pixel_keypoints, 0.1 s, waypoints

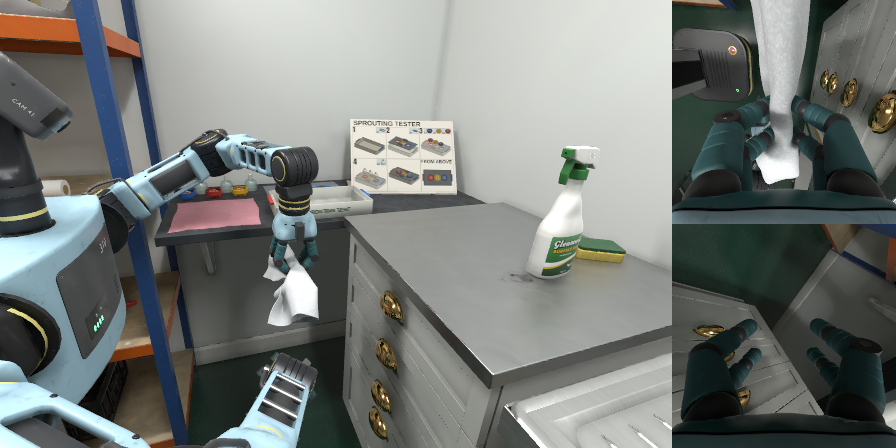R -105 341 699, -15 45 88, -73 -66 21, 54, tips 19 -35 131, 19 35 131, -19 35 131, -19 -35 131. L -87 93 693, -5 90 43, 93 -11 34, 3, tips 19 8 130, 19 -11 131, -19 -10 131, -19 7 131. Base. Camera 1254, 3 -92 -38

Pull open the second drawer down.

R465749554478749564466704560t500500501i500500500m500500500r500500500 L458486500462563498454565501t500489495i500518492m500517492r500483491 B500500500
